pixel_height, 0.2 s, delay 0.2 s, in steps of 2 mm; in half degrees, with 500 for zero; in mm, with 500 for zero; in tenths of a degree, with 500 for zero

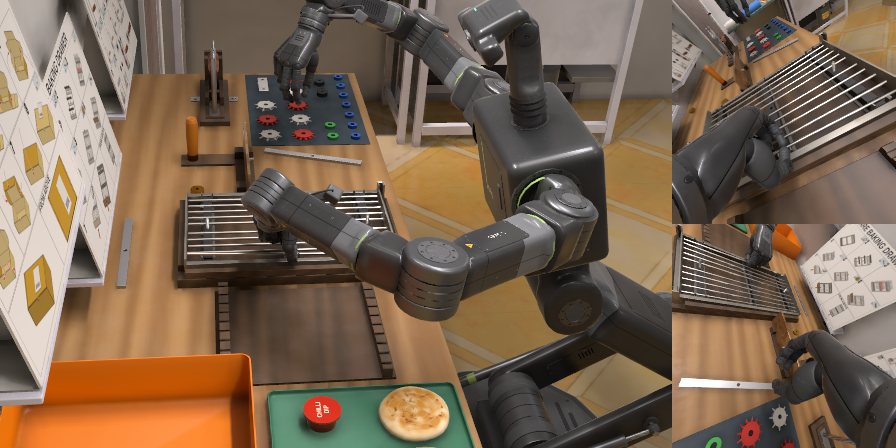R -36 832 1793, 0 100 0, -54 0 -84, 22, tips 15 28 124, 24 65 125, 6 65 125, -10 40 66, -21 40 59. L -32 946 1358, 17 99 2, 11 0 -99, 0, tips 18 -37 106, 19 -52 108, 7 -45 63, -10 -43 56, -22 -42 51. Base. Camera 1803, 3 54 84, 100 -5 0

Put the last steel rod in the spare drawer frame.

R299094486500500500501t500500500m500500500r500500499l500500499 L291255429500500500503t500505500i500494500m500500501r500501500l500500500 B500500500
